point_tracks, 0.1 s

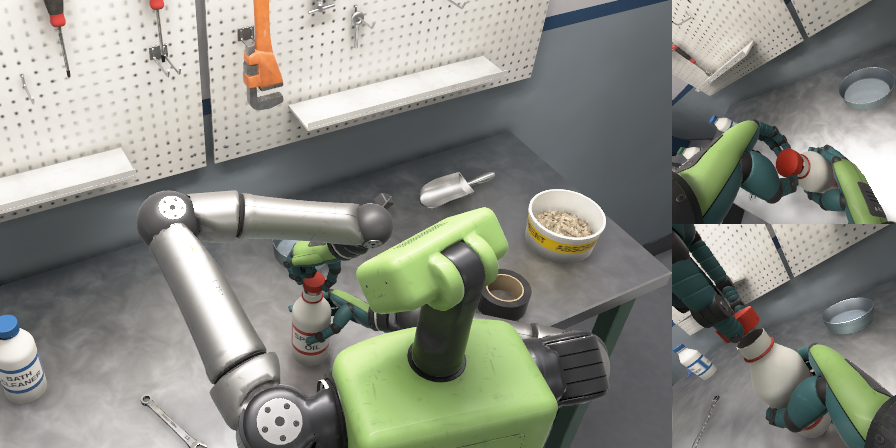R -60 200 1579, -86 51 -1, -39 -63 67, 66, tips 15 11 124, 21 96 127, 4 88 126, -12 90 121, -27 90 108. L -41 106 1499, -7 75 65, 89 34 -30, 34, tips 15 -23 124, 24 -73 125, 6 -71 125, -10 -43 56, -22 -42 51. Camera 2199, 5 -74 -67
0: (356.8, 293.4, 1.581)
1: (312.5, 341.0, 1.550)
2: (296.6, 309.5, 1.608)
3: (0.015, 0.011, 0.124)
4: (0.021, 0.096, 0.127)
5: (0.004, 0.088, 0.126)
6: (-0.012, 0.090, 0.121)
7: (-0.027, 0.090, 0.108)
10: (316.3, 231.6, 1.420)
11: (325.8, 285.0, 1.491)
12: (300.1, 274.4, 1.507)
13: (0.015, -0.023, 0.124)
14: (0.024, -0.073, 0.125)
15: (0.006, -0.071, 0.125)
16: (-0.010, -0.043, 0.056)
17: (-0.022, -0.042, 0.051)

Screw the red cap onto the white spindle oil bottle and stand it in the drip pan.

0: (356.8, 293.3, 1.580)
1: (311.2, 338.3, 1.555)
2: (297.9, 311.9, 1.604)
3: (0.017, 0.052, 0.113)
4: (0.021, 0.086, 0.129)
5: (0.004, 0.071, 0.123)
6: (-0.012, 0.083, 0.121)
10: (315.8, 235.8, 1.428)
11: (321.9, 287.3, 1.501)
12: (303.3, 279.5, 1.513)
13: (0.016, -0.034, 0.122)
14: (0.023, -0.066, 0.124)
15: (0.006, -0.065, 0.123)
16: (-0.010, -0.042, 0.056)
